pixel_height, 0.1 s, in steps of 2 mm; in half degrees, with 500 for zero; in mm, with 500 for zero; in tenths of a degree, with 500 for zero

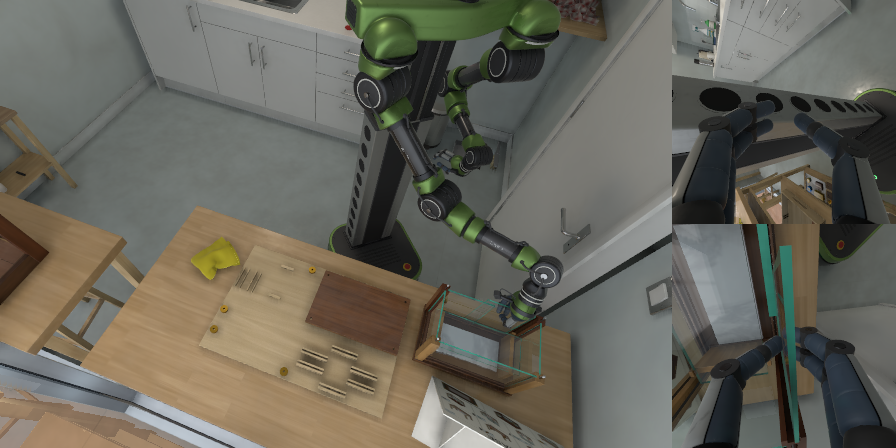R 595 1049 373, 1 99 12, 33 -12 94, 0, tips 0 -8 144, 12 7 146, -12 7 146. L 515 1089 1067, -48 51 72, 46 84 -29, 22, tips 0 20 145, 12 -18 146, -12 -19 147. Base. Camera 2038, 5 83 55, 100 -6 0

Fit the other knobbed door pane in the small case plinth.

R501313492500500500501t500523487i500481490m500478488 L438159474500500500500t500501500i500500500m500501500 B500500500
